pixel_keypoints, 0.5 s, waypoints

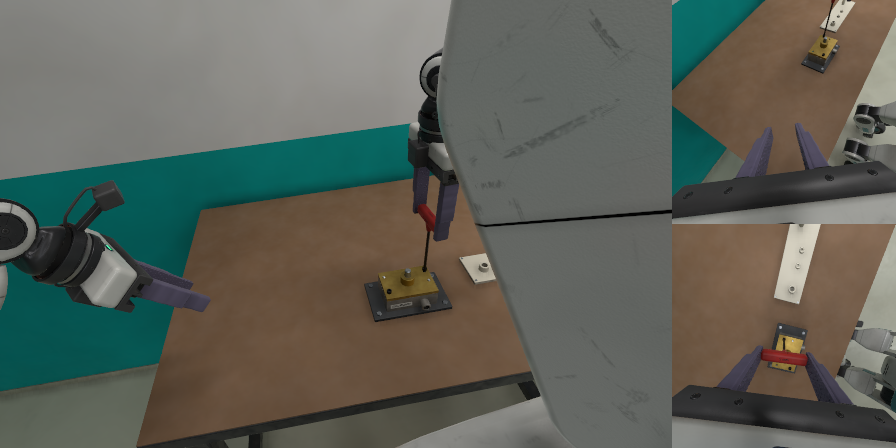R 173 -8 649, 7 79 61, 25 58 -78, 77. L -227 110 550, 43 40 81, 74 36 -57, 42. Base. Camera 586, -8 -79 -61

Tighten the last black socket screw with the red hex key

R600398492571478467617496521 L285570500 B500500500
